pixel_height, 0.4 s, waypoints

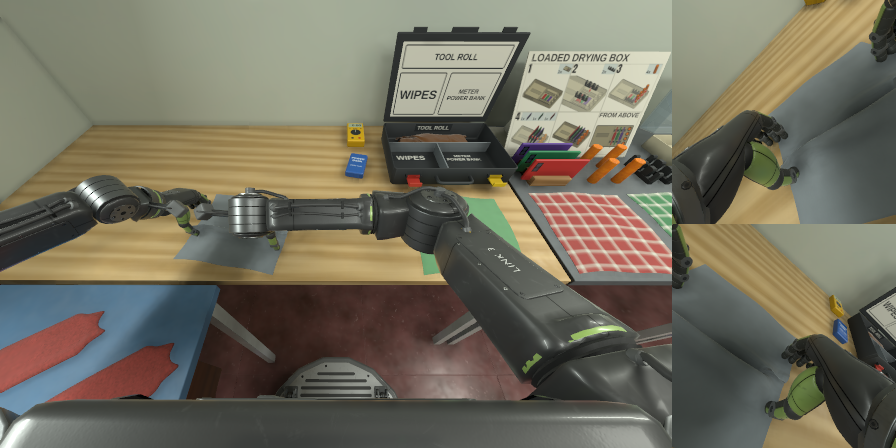R -140 488 357, 0 100 2, 12 -2 99, 72, tips 15 3 124, 21 90 125, 4 90 125, -13 91 121, -27 89 109. L -352 487 384, 1 100 1, -17 1 -99, 49, tips 15 -18 125, 21 -81 126, 4 -83 125, -12 -84 122, -27 -86 109. Base. Head 0 52. Camera 503, 0 79 61, 100 0 0

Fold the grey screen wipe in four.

R280231012500500500499t501501501i500500500m500499500r500500500l499503499 L201222012500500500530t500523499i501491499m500493500r500494500l500494499
